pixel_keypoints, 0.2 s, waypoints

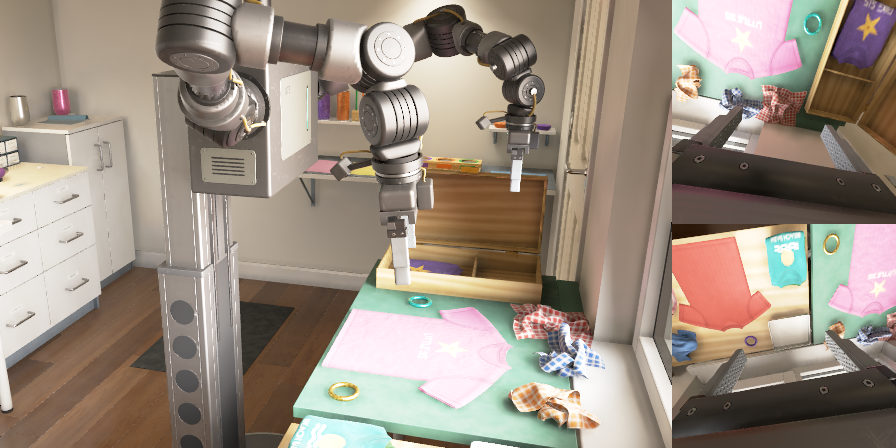R 100 47 967, 12 92 37, 17 -39 91, 110. L 416 -103 1560, -1 95 31, 25 -30 92, 110. Base. Camera 742, 1 -95 -31

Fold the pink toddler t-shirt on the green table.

R540451483552601491554532490 L681357500
